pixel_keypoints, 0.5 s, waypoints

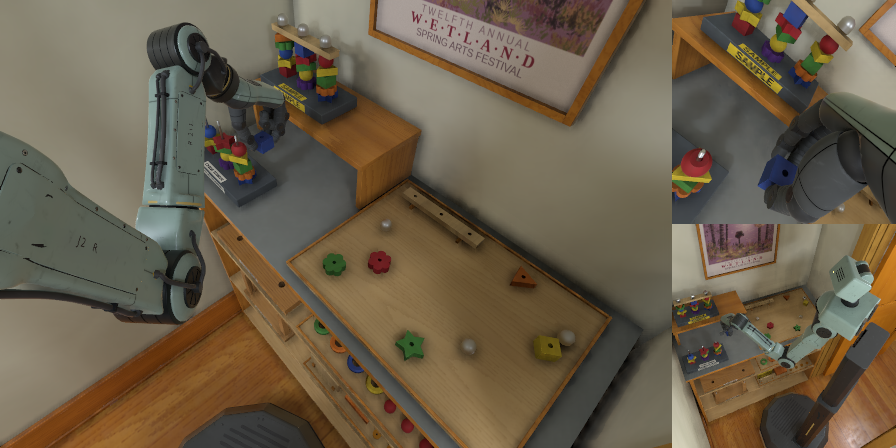R -159 -185 784, 1 65 76, 69 -56 46, 28, tips 19 32 149, 31 79 150, 8 80 150, -13 52 68. Base. Camera 678, 0 -64 -76

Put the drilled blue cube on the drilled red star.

R368251571377333569389325557t502524493i498487496m500489496r500500500 B500500500
